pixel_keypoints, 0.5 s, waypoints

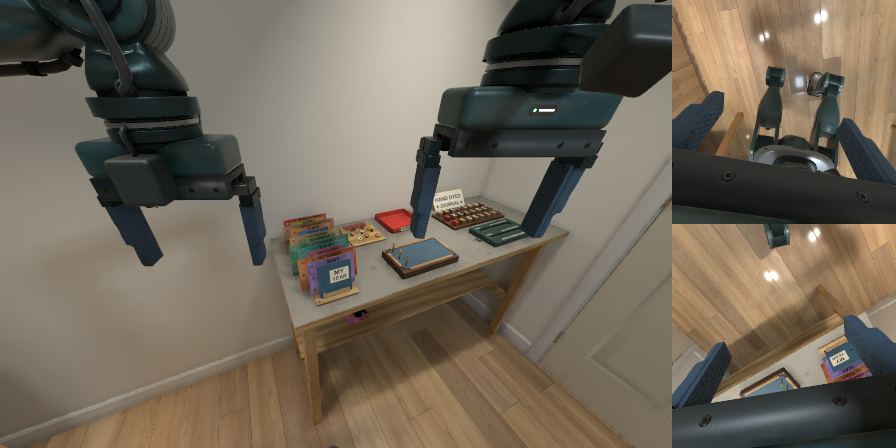R 146 0 232, 0 87 50, -100 0 -1, 110. L -147 32 250, 0 87 50, 100 -1 1, 110. Base. Head 0 30. Camera 552, 0 -87 -50

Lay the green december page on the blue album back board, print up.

R688297502 L326372502 B537432556
